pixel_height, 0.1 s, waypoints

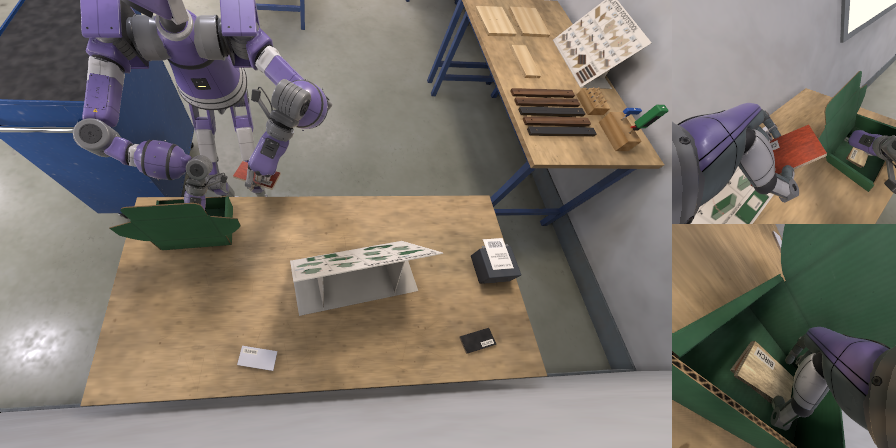R -424 1004 482, -40 91 -5, 12 0 -99, 38, tips 14 11 113, 15 85 120, 7 44 63, -10 42 57. L -155 681 475, -24 97 8, 31 0 95, 31, tips 16 -17 108, 15 -80 111, 6 -45 63, -10 -43 55. Base. Camera 1039, 7 89 45, 100 -8 0

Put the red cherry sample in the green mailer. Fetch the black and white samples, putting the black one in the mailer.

R191219068500499500516t499486511i500513506m500498507r500499505 L245181322500502501486t500490497i501512498m500500500r500500500 B500501500
